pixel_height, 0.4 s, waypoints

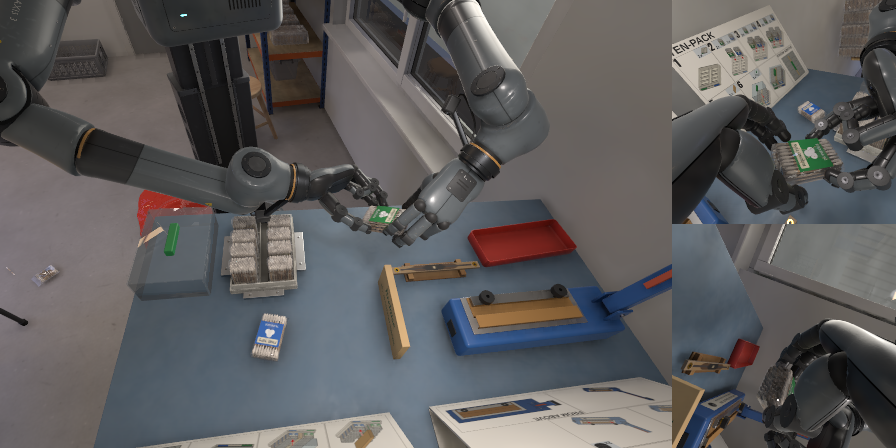R 101 447 381, 82 37 -44, 47 1 88, 43, tips 16 16 123, 26 75 124, 6 76 125, -14 42 57. L 150 426 357, -38 91 18, 46 2 89, 55, tips 17 -11 124, 27 -83 125, 6 -83 125, -13 -40 66. Camera 617, 6 78 62, 100 -8 0

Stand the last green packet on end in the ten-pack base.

R370214169500500500486t501517497i499492498m500491498r500499501 L400218189500500500496t500498500i500504500m500504500r500500500
